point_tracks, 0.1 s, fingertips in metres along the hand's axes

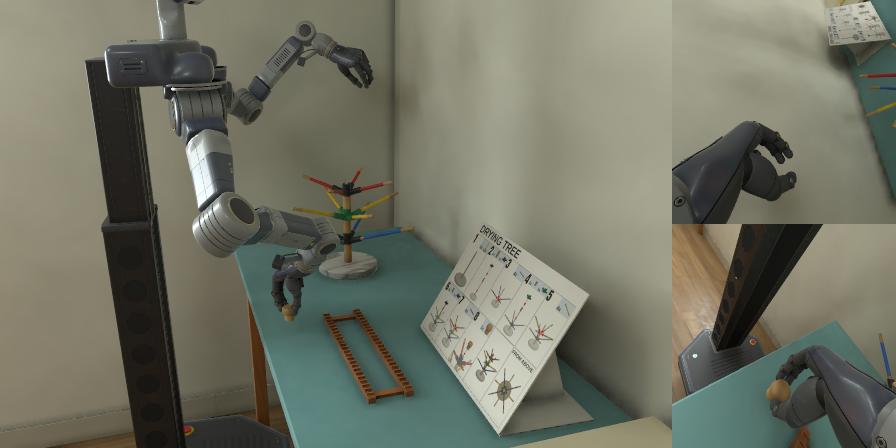R -115 203 1452, 3 95 32, -68 -22 70, 26, tips 15 25 124, 23 66 125, 6 66 125, -9 40 59, -21 40 54. L 85 -445 1892, 54 68 50, -66 -2 75, 18, tips 15 -30 124, 24 -64 126, 6 -64 125, -10 -40 66, -21 -39 60. Base. Camera 718, -3 -95 -32
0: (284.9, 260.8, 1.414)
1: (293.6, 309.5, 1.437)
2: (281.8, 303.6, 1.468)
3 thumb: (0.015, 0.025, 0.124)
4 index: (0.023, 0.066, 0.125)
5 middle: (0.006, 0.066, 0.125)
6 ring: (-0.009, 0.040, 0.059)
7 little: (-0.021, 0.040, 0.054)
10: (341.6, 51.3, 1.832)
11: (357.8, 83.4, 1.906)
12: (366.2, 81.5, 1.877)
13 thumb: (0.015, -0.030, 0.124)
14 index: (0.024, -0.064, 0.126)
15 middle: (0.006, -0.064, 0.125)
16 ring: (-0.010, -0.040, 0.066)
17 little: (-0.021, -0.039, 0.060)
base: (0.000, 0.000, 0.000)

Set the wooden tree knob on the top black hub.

0: (284.4, 256.2, 1.410)
1: (291.1, 304.1, 1.438)
2: (283.2, 300.2, 1.460)
3 thumb: (0.016, 0.038, 0.121)
4 index: (0.022, 0.060, 0.123)
5 middle: (0.006, 0.060, 0.123)
6 ring: (-0.010, 0.041, 0.057)
7 little: (-0.021, 0.041, 0.052)
14 index: (0.024, -0.065, 0.126)
16 ring: (-0.010, -0.040, 0.065)
